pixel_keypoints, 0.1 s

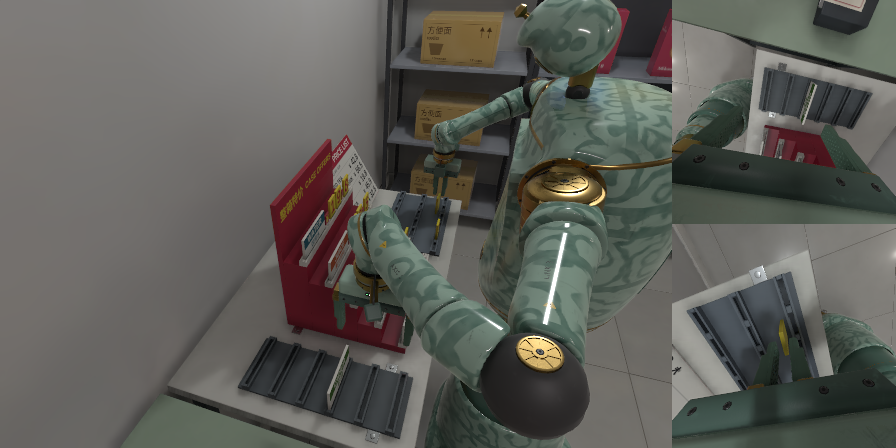R 353 -112 1417, 4 81 58, 91 21 -36, 16. L 67 186 734, 3 82 58, -94 -17 29, 110. Base. Camera 824, -3 -81 -58

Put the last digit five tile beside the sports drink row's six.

R604410507595454507606457507 L538580500501642501574668499 B500500500
